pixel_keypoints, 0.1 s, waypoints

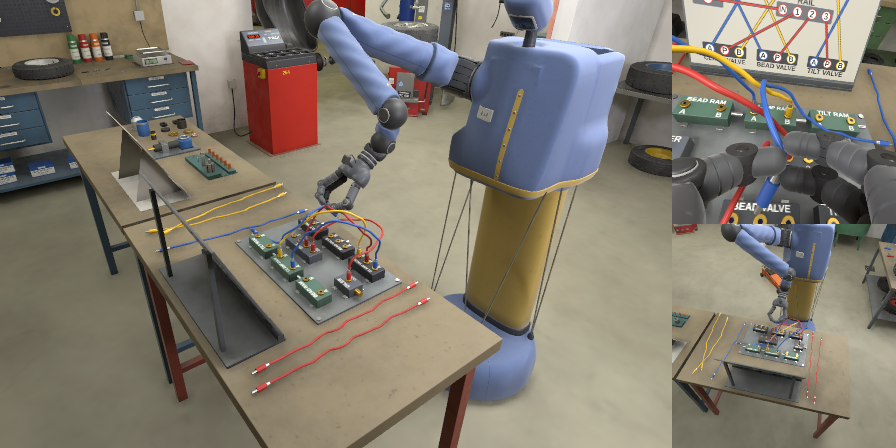R -33 -50 1377, -66 75 -4, -59 -49 65, 0, tips 0 -9 159, 15 8 161, -15 7 158. Base. Camera 830, 1 -86 -51

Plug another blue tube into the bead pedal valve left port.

R519460502495506502491501502t500520485i500481489m500488493 B499500500
